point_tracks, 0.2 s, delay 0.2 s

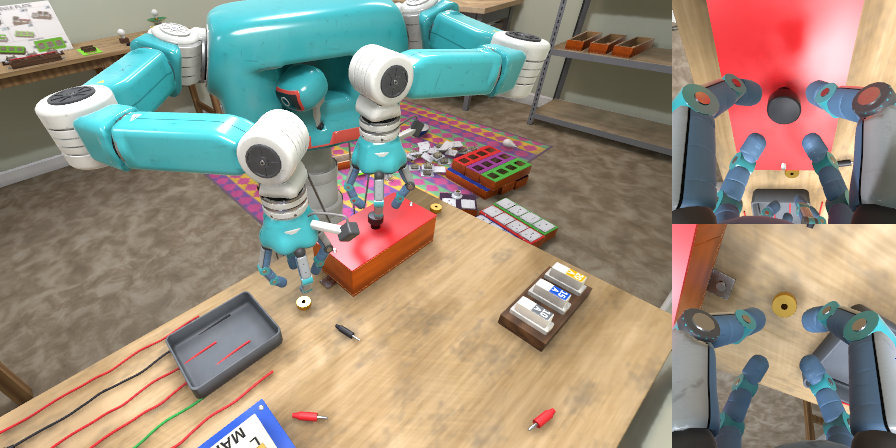R -57 76 558, 7 78 63, -92 29 -27, 39, tips 0 -26 123, 25 0 123, 0 26 124, -26 0 123. L 73 -38 632, 6 78 63, 99 1 -10, 44, tips 0 29 123, 29 0 123, 0 -29 123, -29 0 123. Base. Camera 481, -6 -78 -62
0: (285.9, 210.2, 0.483)
1: (315.5, 266.6, 0.566)
2: (279.3, 279.3, 0.550)
3: (0.000, -0.026, 0.123)
4: (0.025, 0.000, 0.123)
5: (0.000, 0.026, 0.124)
6: (-0.026, 0.000, 0.123)
10: (378.3, 137.3, 0.557)
11: (396.1, 201.3, 0.629)
12: (358.8, 201.3, 0.635)
13: (0.000, 0.029, 0.123)
14: (0.029, 0.000, 0.123)
15: (0.000, -0.029, 0.123)
16: (-0.029, 0.000, 0.123)
base: (0.000, 0.000, 0.000)

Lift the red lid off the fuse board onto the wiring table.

0: (280.5, 199.8, 0.472)
1: (309.5, 271.4, 0.535)
2: (277.2, 259.4, 0.559)
3: (0.000, -0.025, 0.122)
6: (-0.025, 0.000, 0.123)
10: (375.7, 154.2, 0.571)
11: (393.4, 215.1, 0.642)
12: (357.0, 214.9, 0.649)
